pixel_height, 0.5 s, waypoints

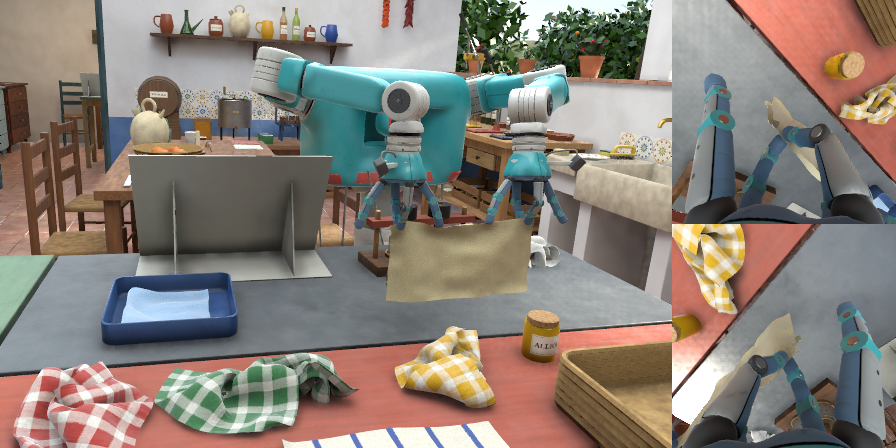R 127 265 998, 1 100 -8, -24 8 97, 0, tips 0 -3 124, 76 0 122, 0 5 126, -75 0 122. L 372 263 1055, 2 98 -20, 24 -20 -95, 0, tips 0 7 121, 81 0 120, 0 -5 119, -75 0 122. Base. Camera 452, 1 26 96, 100 -4 0

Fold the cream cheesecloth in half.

R393237151504500501500t500531472i500500500m500457456r500500500 L517233153509499499500t500477481i504500497m500530472r499500499
